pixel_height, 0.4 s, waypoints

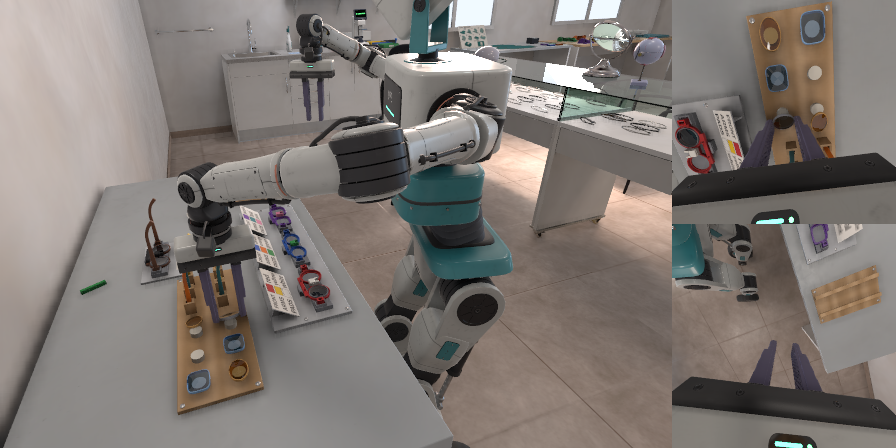R -76 314 1282, 0 100 0, -99 0 17, 28. L -220 506 589, 0 100 0, -94 0 -33, 38. Base. Camera 534, -2 48 88, 100 3 0

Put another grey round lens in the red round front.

R314115220500500500500 L227308037500500500499 B500500500
